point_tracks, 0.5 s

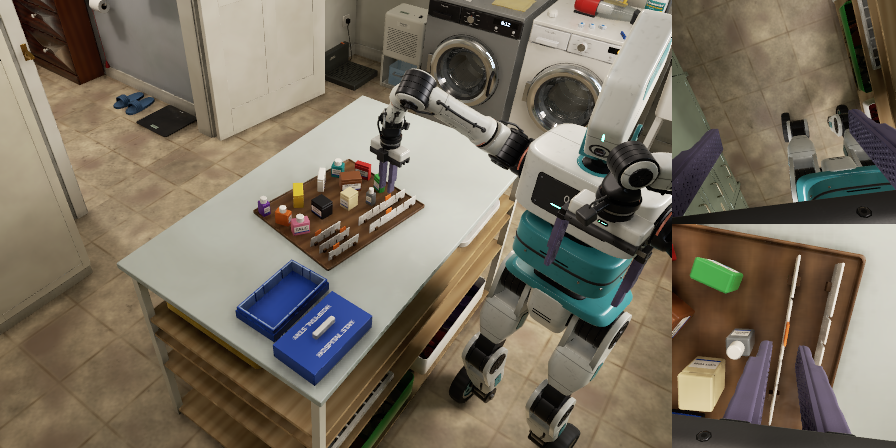R 169 -126 1893, -1 75 66, 70 48 -53, 25. L 464 101 1069, -1 75 66, -67 -50 55, 128. Base. Camera 1259, 1 -75 -66
0: (388.3, 155.3, 1.814)
1: (380.7, 182.3, 1.905)
2: (390.7, 188.2, 1.881)
10: (602.9, 229.4, 0.989)
11: (547.5, 256.0, 1.109)
12: (619.4, 299.2, 1.028)
base: (0.000, 0.000, 0.000)

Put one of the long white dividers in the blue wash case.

0: (390.5, 157.5, 1.825)
1: (382.8, 184.1, 1.916)
2: (392.6, 190.1, 1.892)
10: (602.9, 229.5, 0.989)
11: (547.5, 256.1, 1.109)
12: (619.5, 299.3, 1.028)
